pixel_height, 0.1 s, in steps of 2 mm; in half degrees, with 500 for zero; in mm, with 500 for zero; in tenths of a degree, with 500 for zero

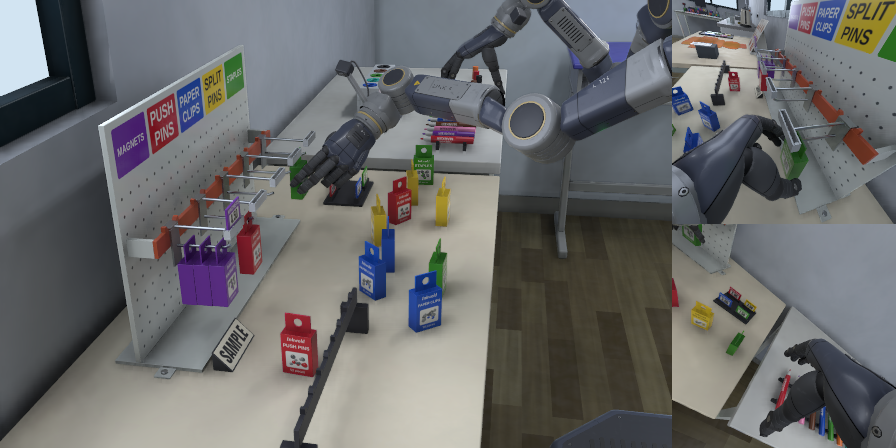R 286 406 1631, 0 100 0, -98 0 22, 96, tips 15 -12 123, 21 106 124, 4 106 125, -13 107 122, -28 104 102. L -69 472 1290, -70 70 13, 20 1 98, 59, tips 15 -10 125, 24 -84 126, 6 -84 125, -10 -40 66, -22 -40 58. Base. Camera 1388, -1 40 92, 100 3 0

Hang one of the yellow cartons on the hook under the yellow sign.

R472089491500500500500t500500500 L323174461500494500501t500501500i500500500m500500500r500500500l500500500 B500500500
